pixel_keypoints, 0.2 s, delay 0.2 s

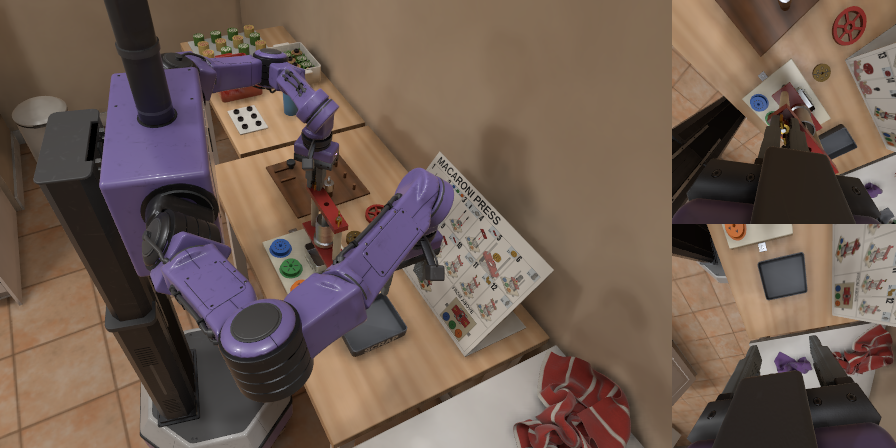R 122 101 887, -5 67 74, 90 -29 33, 70. L -50 -102 1180, -5 67 74, 93 31 -21, 14. Base. Camera 1825, 5 -67 -74

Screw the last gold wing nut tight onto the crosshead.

R575516501 L480379501491442498467431503 B500500500
